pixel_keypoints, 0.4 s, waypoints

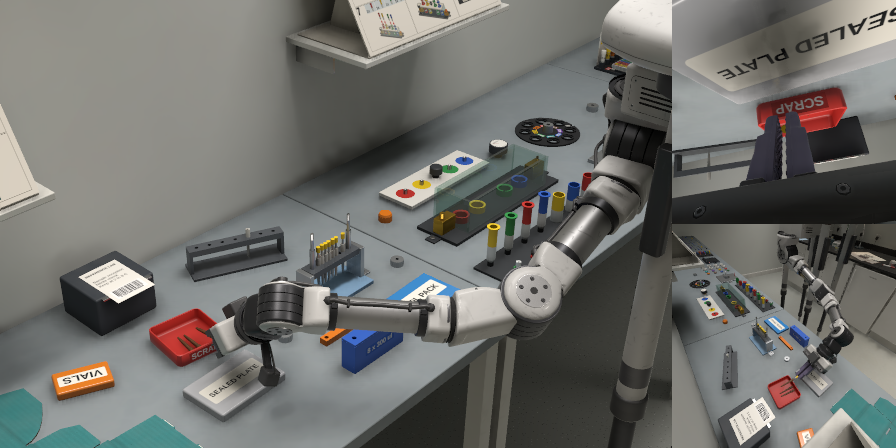R -181 189 1631, -46 31 83, -77 33 -54, 6. Base. Camera 1038, 0 -86 -51

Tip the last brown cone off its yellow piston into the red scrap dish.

R411648508389671507378678508
